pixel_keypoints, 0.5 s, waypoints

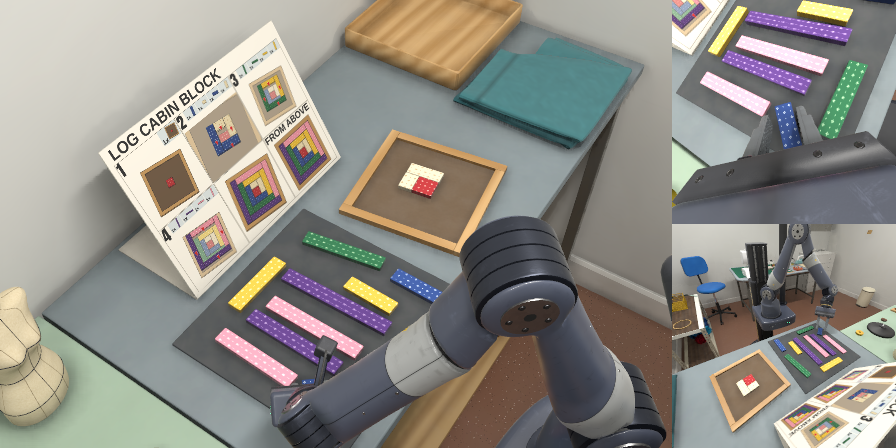R -37 249 1170, -5 2 100, 100 -8 5, 37. Base. Camera 1083, -2 -66 -75

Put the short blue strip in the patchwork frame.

R477777509456753508493748508 B500500500
